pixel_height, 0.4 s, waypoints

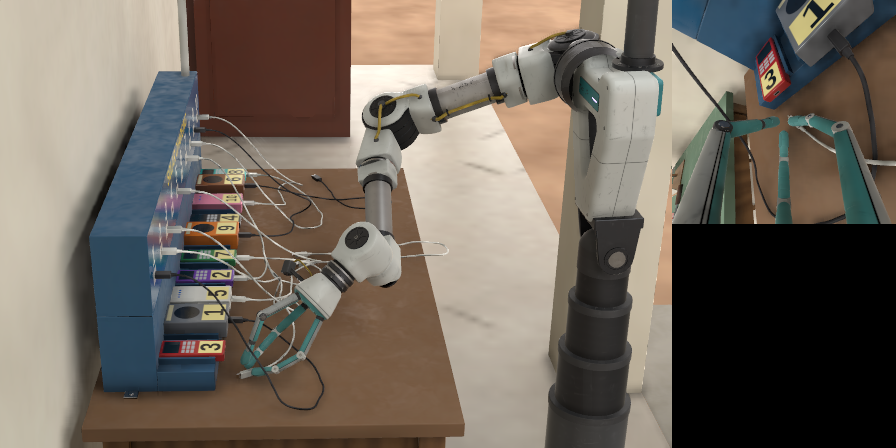R -147 1022 1699, -70 60 -39, 53 80 30, 16, tips 0 -14 199, 12 7 199, -13 7 200. Base. Camera 1052, 0 40 91, 100 0 0

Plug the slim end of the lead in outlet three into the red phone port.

R250365025500500500499t500500500i500500500m500500500 B500500500
